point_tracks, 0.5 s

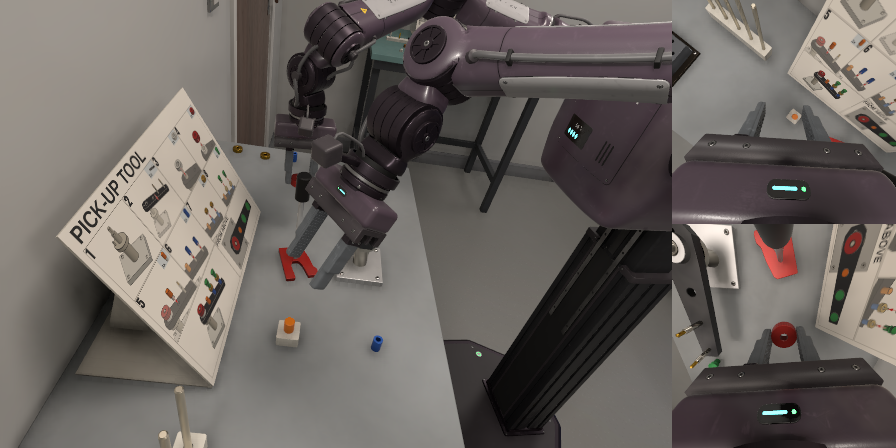R -72 -93 841, -15 81 57, -98 -5 -18, 35. L -35 50 536, -54 79 29, -53 -59 61, 52. Base. Camera 584, 14 -77 -62
0: (305.2, 119.6, 0.772)
1: (312.5, 177.4, 0.846)
2: (285.2, 175.5, 0.836)
10: (360.1, 185.4, 0.501)
11: (294.3, 244.9, 0.558)
12: (322.3, 281.4, 0.514)
base: (0.000, 0.000, 0.000)

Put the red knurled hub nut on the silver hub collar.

0: (350.6, 132.8, 0.718)
1: (345.5, 190.1, 0.796)
2: (337.7, 193.4, 0.784)
10: (360.2, 185.1, 0.501)
11: (294.4, 244.6, 0.558)
12: (322.4, 281.1, 0.514)
